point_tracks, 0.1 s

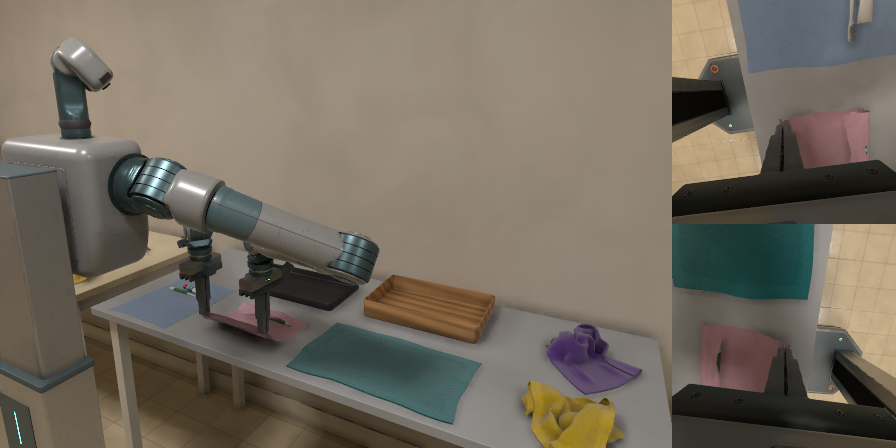R -204 291 1354, -1 96 29, -53 24 -81, 2. L -398 259 1461, -1 96 28, 49 -24 84, 2. Base. Camera 1532, 1 -96 -28
0: (260.7, 287.6, 1.319)
1: (264.8, 325.3, 1.363)
2: (259.8, 328.5, 1.345)
10: (200.7, 271.8, 1.427)
11: (206.0, 307.3, 1.470)
12: (200.8, 310.1, 1.452)
base: (0.000, 0.000, 0.000)

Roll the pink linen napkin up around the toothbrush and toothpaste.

0: (265.1, 276.1, 1.329)
1: (269.0, 314.1, 1.372)
2: (264.4, 316.9, 1.355)
10: (205.4, 261.4, 1.436)
11: (210.2, 297.1, 1.479)
12: (205.5, 299.6, 1.462)
